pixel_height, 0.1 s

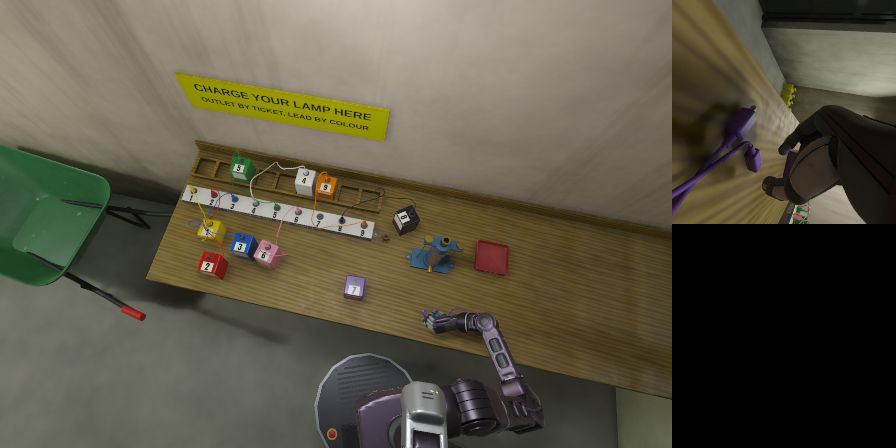R 310 1349 191, -45 64 62, -81 0 -59, 16, tips 12 19 104, 13 60 105, 6 36 62, -9 34 55, -18 33 50. Base. Camera 1387, -1 93 37, 100 1 0

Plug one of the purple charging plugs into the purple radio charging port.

R428315035500500500499t500500500i500500500m500500500r500500500l500500500 B500500500
